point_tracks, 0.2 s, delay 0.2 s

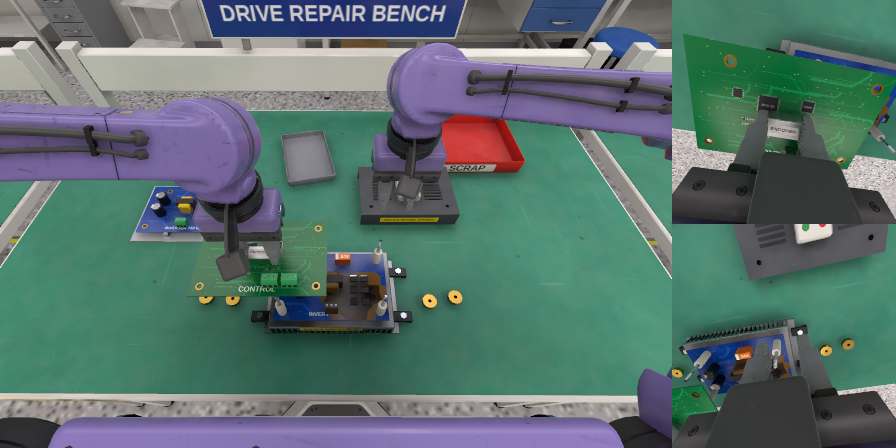R 101 -41 515, 0 56 83, 100 1 0, 32. L -114 44 452, 1 56 83, 100 -1 -1, 35. Base. Head 0 56. Camera 573, 0 -57 -82
0: (409.0, 144.6, 0.415)
1: (379.0, 199.0, 0.515)
2: (409.8, 199.2, 0.515)
10: (235.8, 202.4, 0.353)
11: (276.9, 252.3, 0.452)
12: (240.0, 252.4, 0.452)
base: (0.000, 0.000, 0.000)
head: (0.000, 0.969)

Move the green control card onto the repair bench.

0: (396.3, 173.0, 0.387)
1: (367.0, 225.4, 0.486)
2: (399.7, 225.6, 0.486)
10: (119.9, 204.0, 0.353)
11: (180.6, 253.7, 0.451)
12: (153.7, 253.6, 0.452)
head: (-0.001, 0.969)
